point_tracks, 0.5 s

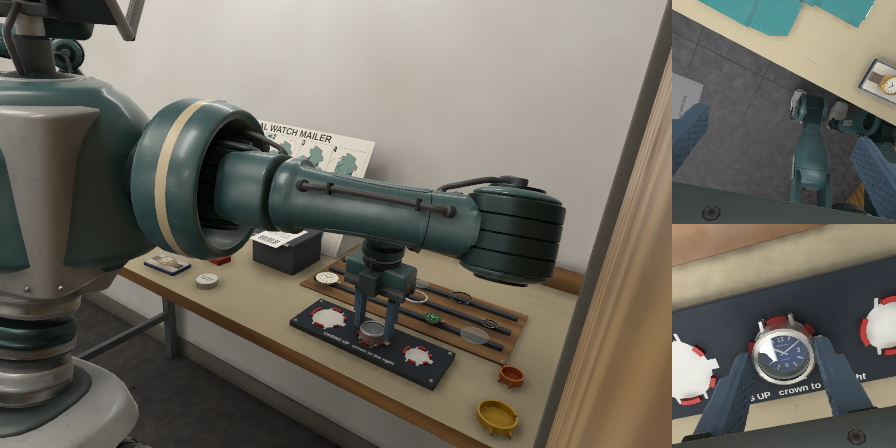R 66 174 792, -7 93 37, 83 26 -49, 46. L -536 -139 963, -7 93 37, 95 18 -27, 110. Base. Camera 486, 7 -93 -37
0: (380.7, 261.1, 0.748)
1: (356.9, 316.4, 0.808)
2: (390.3, 330.5, 0.776)
10: (72.0, 98.3, 0.919)
11: (105.2, 161.3, 0.945)
12: (56.2, 152.7, 0.981)
base: (0.000, 0.000, 0.000)

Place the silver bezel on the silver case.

0: (380.7, 261.6, 0.748)
1: (353.2, 315.3, 0.812)
2: (394.2, 332.7, 0.772)
